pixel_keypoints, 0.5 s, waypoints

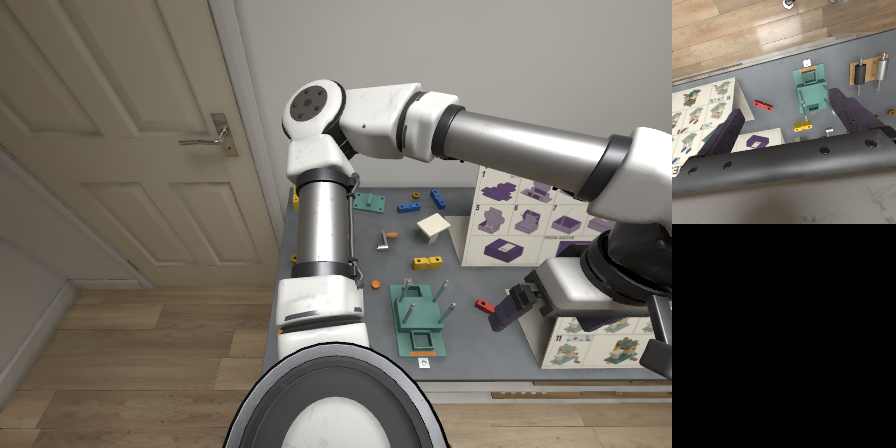R 274 128 355, 0 64 77, -100 0 0, 110. Base. Head 0 50. Camera 671, 0 -64 -77

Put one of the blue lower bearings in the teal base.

R779578493755645496657645495 B508500504
